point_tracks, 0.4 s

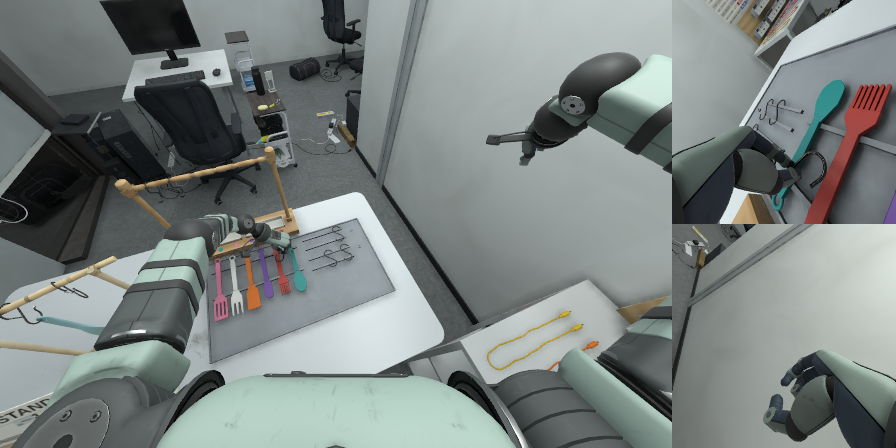R 447 -159 532, 32 52 79, 46 -82 36, 7, tips 15 25 90, 15 53 92, 6 36 62, -8 34 56. L -195 104 848, 0 57 82, -100 5 -4, 0, tips 14 -33 104, 14 -43 106, 5 -37 58, -8 -35 51. Base. Head 0 55. Camera 808, 0 -57 -82
0: (544.6, 109.5, 0.437)
1: (522.3, 160.2, 0.527)
2: (524.1, 152.2, 0.536)
3: (0.015, 0.025, 0.090)
4: (0.015, 0.053, 0.092)
5: (0.006, 0.036, 0.062)
6: (-0.008, 0.034, 0.056)
10: (276.8, 233.7, 0.749)
11: (280.8, 250.6, 0.848)
12: (286.1, 250.3, 0.849)
13: (0.014, -0.033, 0.104)
14: (0.014, -0.043, 0.106)
15: (0.005, -0.037, 0.058)
16: (-0.008, -0.035, 0.051)
base: (0.000, 0.000, 0.000)
head: (0.002, 0.960)

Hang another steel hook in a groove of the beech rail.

0: (544.6, 109.5, 0.437)
1: (522.3, 160.3, 0.527)
2: (524.2, 152.2, 0.536)
4: (0.015, 0.054, 0.091)
5: (0.006, 0.037, 0.061)
6: (-0.008, 0.034, 0.055)
10: (274.7, 234.6, 0.747)
11: (278.9, 251.4, 0.845)
12: (284.3, 251.3, 0.845)
13: (0.015, -0.037, 0.103)
14: (0.015, -0.039, 0.104)
15: (0.005, -0.037, 0.057)
